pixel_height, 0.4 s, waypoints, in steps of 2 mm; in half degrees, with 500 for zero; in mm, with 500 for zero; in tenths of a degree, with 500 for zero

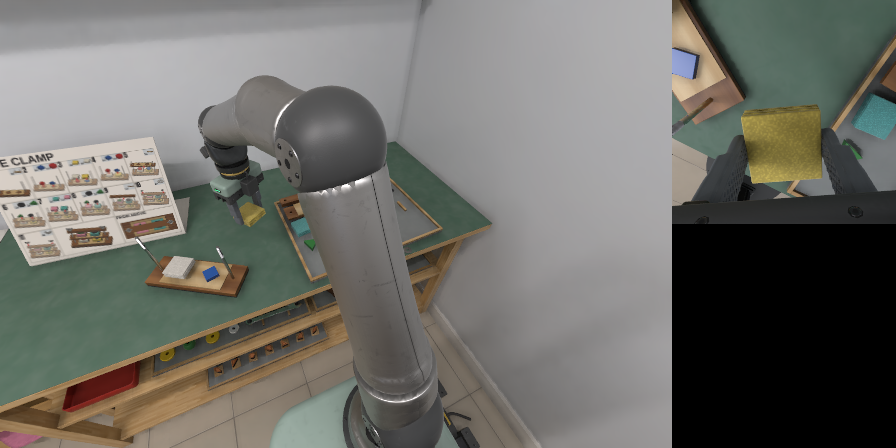R -222 453 486, 0 100 0, 50 0 87, 57. Base. Camera 1393, 0 72 70, 100 0 0

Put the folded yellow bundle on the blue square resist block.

R206224476499470500492 B500500500
